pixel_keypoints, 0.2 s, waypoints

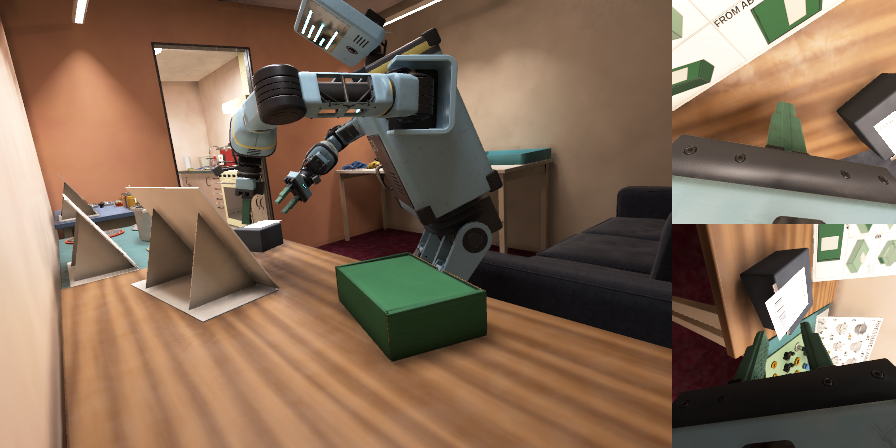R -194 -66 1383, -56 73 -39, -39 -65 -65, 40. L -255 -12 1091, -10 98 19, -5 -20 98, 0. Base. Camera 321, -11 -97 -21

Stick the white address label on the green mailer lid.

R462442495445485495437468495 L412429500410491504409493496 B500500500
